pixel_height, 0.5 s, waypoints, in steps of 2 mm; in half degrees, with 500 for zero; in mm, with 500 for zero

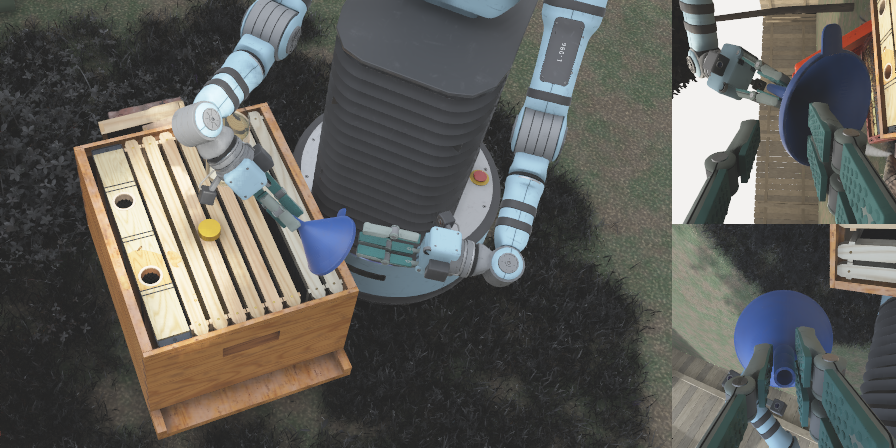R 67 1239 874, 67 72 -20, -17 41 89, 16. L 208 1255 854, -99 -5 14, -5 100 0, 36. Camera 1909, 10 82 57, 99 -12 0

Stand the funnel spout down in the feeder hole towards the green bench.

R287216335500500500484 L350232328500500499500
